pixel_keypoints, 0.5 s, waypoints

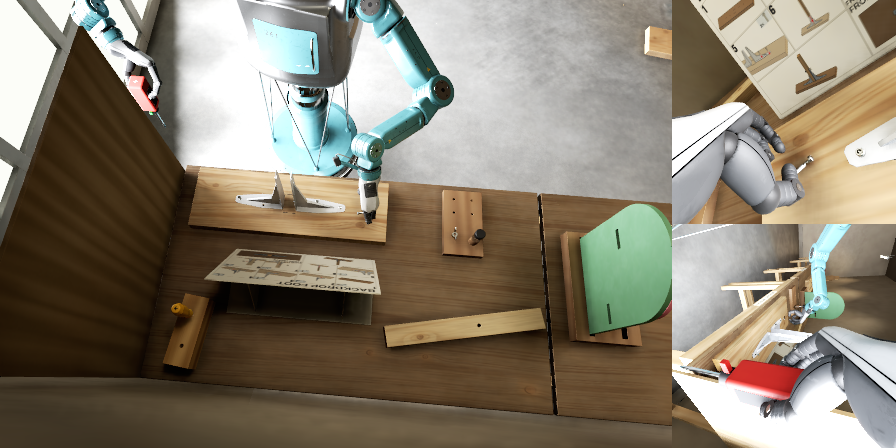R -533 -364 1220, -5 89 45, 100 8 -4, 36, tips 16 19 124, 21 70 125, 4 71 125. L 88 -40 1322, -1 34 94, -19 -93 33, 9, tips 18 -30 106, 18 -64 108, 6 -44 74. Base. Camera 1294, 1 -33 -94

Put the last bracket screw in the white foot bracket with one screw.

R302234499302302499315303500t503533490i499478493m500489497 L529461523525475522528492520t500500500i501501500m500500500
